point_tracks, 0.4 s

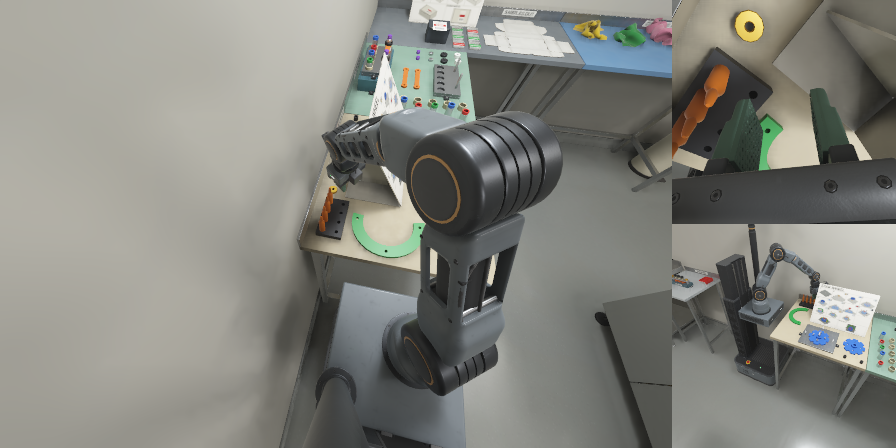R 33 -132 690, 8 27 96, 74 -66 12, 42. Base. Head 12 60. Camera 641, 0 -50 -87
0: (344.7, 157.5, 0.575)
1: (338.4, 185.7, 0.686)
2: (353.7, 172.6, 0.694)
base: (0.000, 0.000, 0.000)
head: (0.210, 1.049)

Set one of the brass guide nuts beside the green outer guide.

0: (335.1, 157.4, 0.647)
1: (325.7, 183.8, 0.753)
2: (343.0, 177.5, 0.764)
